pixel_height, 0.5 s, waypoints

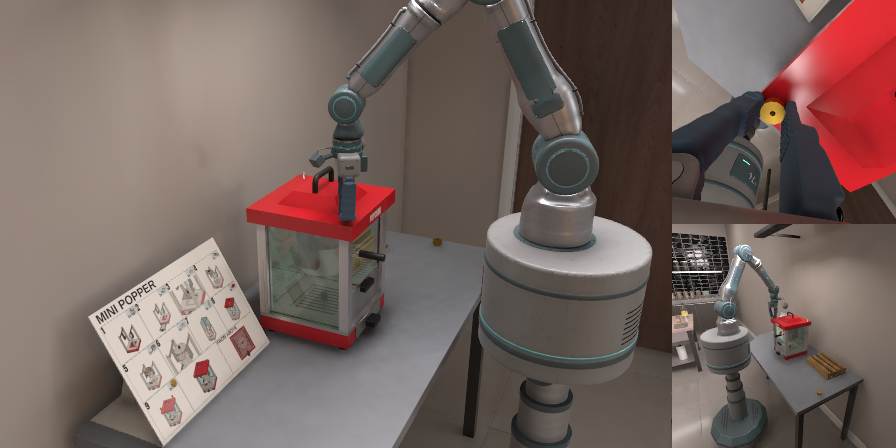R 23 593 1476, -1 100 0, -9 0 100, 27. Base. Camera 959, 0 39 92, 100 0 0

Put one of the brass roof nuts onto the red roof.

R344211366500486500511 B500500500
